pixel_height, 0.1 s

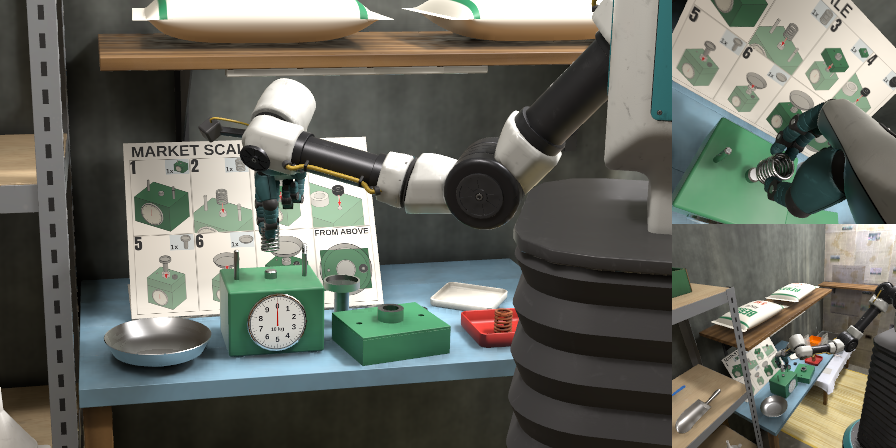R -95 438 1624, 1 100 0, -12 0 99, 21, tips 15 27 124, 24 63 125, 6 63 125, -10 42 56, -22 42 51. Base. Camera 620, 0 26 97, 100 -1 0

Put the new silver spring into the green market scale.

R269233174500500500485t501519494i498490497m499490495r500500500l501499500 B500500500
